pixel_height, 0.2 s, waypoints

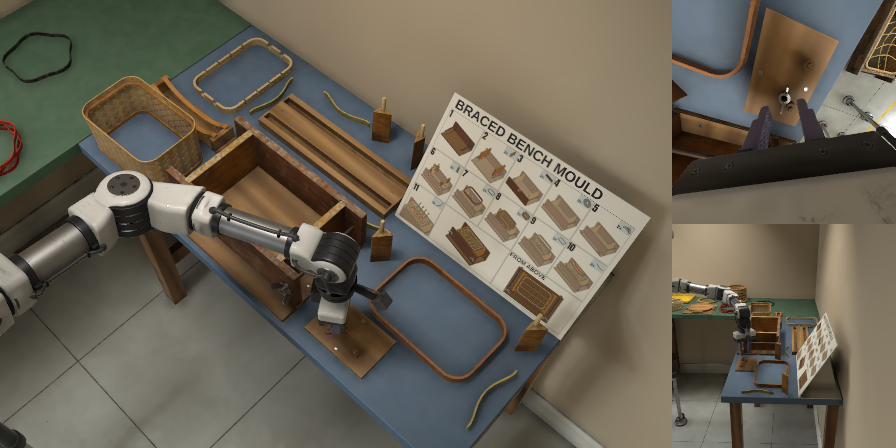R -3 1199 568, 1 100 0, -18 1 -98, 36. Base. Camera 1264, 0 84 54, 100 1 0

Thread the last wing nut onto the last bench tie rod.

R337319055500496501500 B500500500
